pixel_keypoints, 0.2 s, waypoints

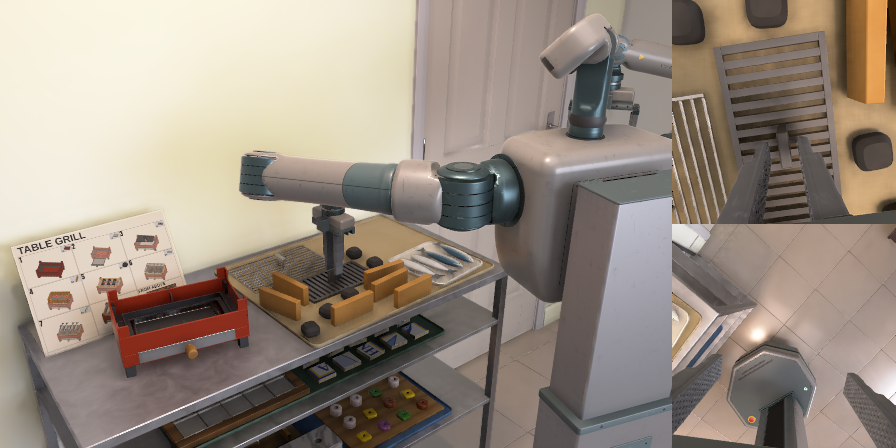R 668 -183 1663, 2 92 40, 93 13 -33, 128. L -6 120 1787, 1 92 40, 62 30 -72, 29. Base. Camera 873, -1 -92 -40

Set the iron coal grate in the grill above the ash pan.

R765323500 L496513504502577504491568504 B500500500
